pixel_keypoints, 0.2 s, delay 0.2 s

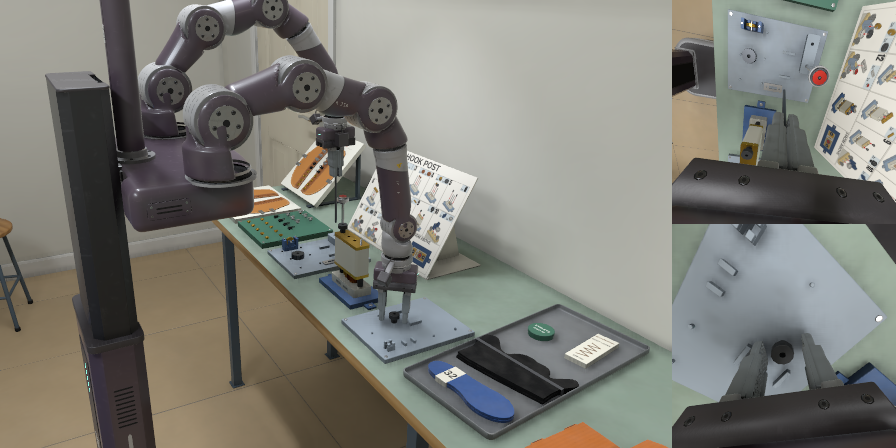R 132 209 1431, -2 93 36, -98 -9 19, 42. L -1 -142 1689, 0 94 35, 88 -17 44, 4. Base. Camera 742, 1 -93 -36

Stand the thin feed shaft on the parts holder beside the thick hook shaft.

R559563500 L494372554496433552491435554 B500500500
